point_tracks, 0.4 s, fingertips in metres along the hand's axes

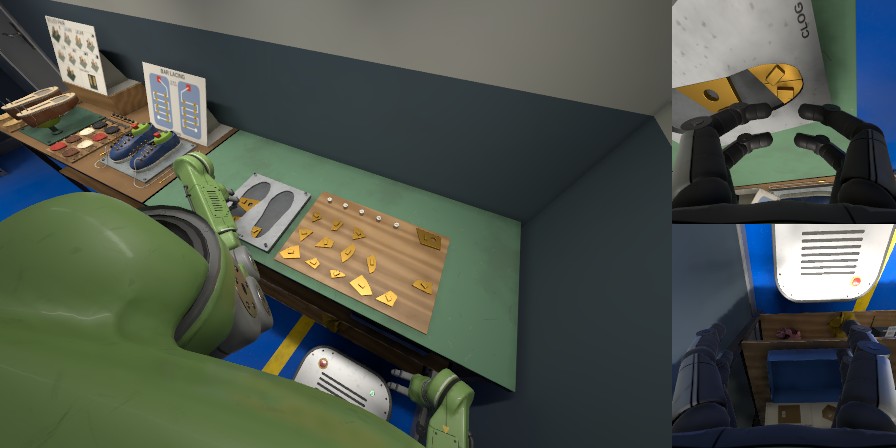R 240 506 680, 0 58 81, -89 -37 26, 126, tips 18 -74 147, 18 74 147, -18 74 147, -18 -74 147. L -424 -54 848, -15 38 91, -79 51 -34, 26, tips 18 21 130, 18 -20 130, -18 -20 130, -18 20 130. Base. Head 27 54. Camera 1533, 0 -58 -81
0: (428.1, 392.6, 0.582)
1: (439.3, 405.6, 0.661)
2: (391.5, 378.0, 0.699)
3 thumb: (0.018, -0.074, 0.147)
4 index: (0.018, 0.074, 0.147)
5 middle: (-0.018, 0.074, 0.147)
6 ring: (-0.018, -0.074, 0.147)
10: (210.5, 192.4, 0.738)
11: (216.0, 211.7, 0.840)
12: (227.6, 205.7, 0.855)
13 thumb: (0.018, 0.021, 0.130)
14 index: (0.018, -0.020, 0.130)
15 middle: (-0.018, -0.020, 0.130)
16 ring: (-0.018, 0.020, 0.130)
base: (0.000, 0.000, 0.000)
head: (0.473, 0.951)

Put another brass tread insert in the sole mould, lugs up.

0: (428.0, 392.5, 0.582)
1: (439.2, 405.5, 0.661)
2: (391.4, 377.9, 0.699)
10: (209.5, 191.0, 0.734)
11: (215.3, 210.5, 0.836)
12: (226.7, 204.7, 0.851)
16 ring: (-0.018, 0.019, 0.130)
